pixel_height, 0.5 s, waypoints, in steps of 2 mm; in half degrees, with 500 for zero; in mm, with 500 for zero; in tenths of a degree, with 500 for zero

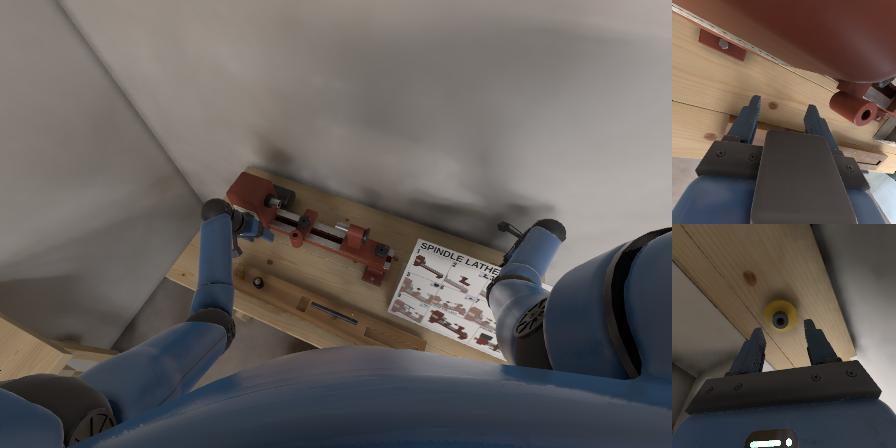R 566 885 358, 0 100 0, 69 0 72, 55. L -252 838 435, 28 95 16, 95 -26 -14, 64. Base. Camera 1718, 0 86 50, 100 0 0

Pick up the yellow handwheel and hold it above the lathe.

R500265409500501500500 L260236440 B500500500
